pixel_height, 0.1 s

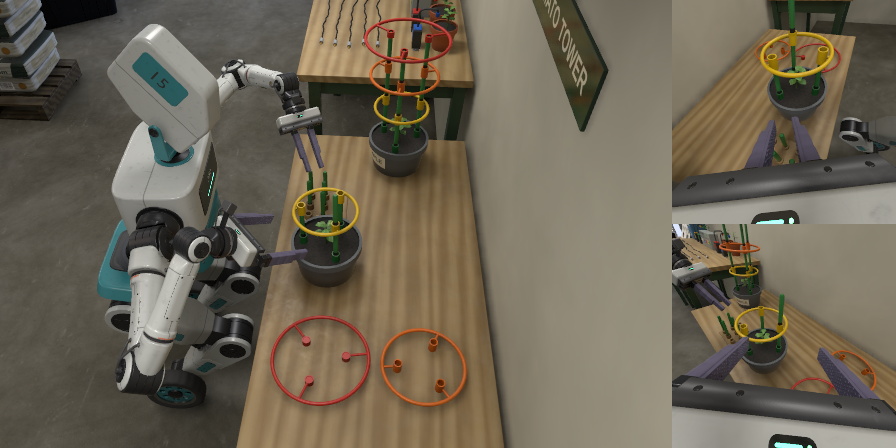R -129 989 885, 65 52 55, 62 5 -78, 128. L -72 1103 1271, 31 69 -66, -90 0 -43, 30. Base. Camera 1333, 0 73 68, 100 1 0

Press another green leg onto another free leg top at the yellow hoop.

R283235344500500500500 L312165197500507500500 B500500500
